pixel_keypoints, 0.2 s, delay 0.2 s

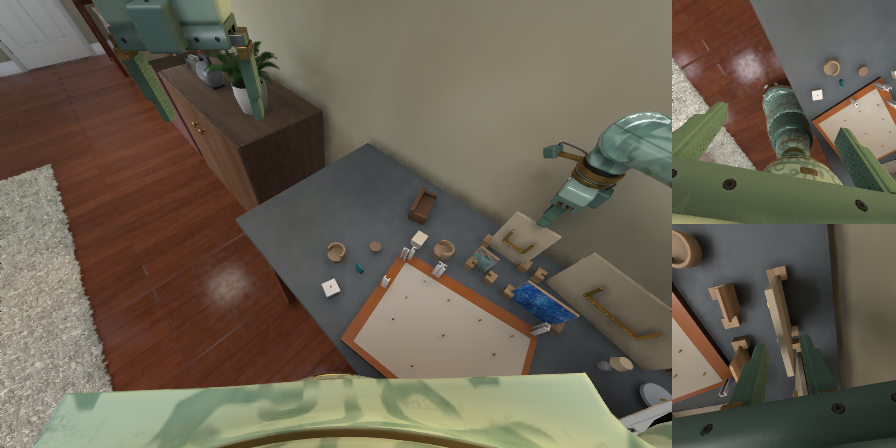R 502 -17 570, 1 60 80, 74 -54 39, 32. L -165 -153 319, 0 59 81, 100 -3 2, 110. Base. Head -2 54. Camera 637, 0 -59 -81

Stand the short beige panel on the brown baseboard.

R736448546695508542704491539 L322143500
